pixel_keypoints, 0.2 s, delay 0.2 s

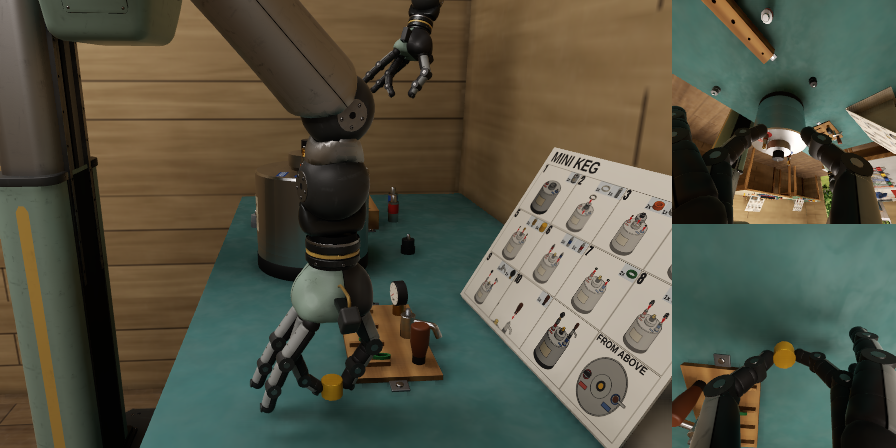R -5 182 624, -1 96 28, -96 7 -27, 20, tips 0 -19 145, 23 79 145, 0 18 146, -23 84 143. L 157 -316 1260, -27 96 -5, 76 18 -62, 38, tips 0 29 145, 23 -102 129, 0 -27 147, -23 -103 129. Base. Camera 388, 0 -96 -28

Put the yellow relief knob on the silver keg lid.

R497581497506721494486725501t500515494i500499500m500478491r500499500 L578229500576300498554299502t500500500i500500500m500500500r500500501 B500500500
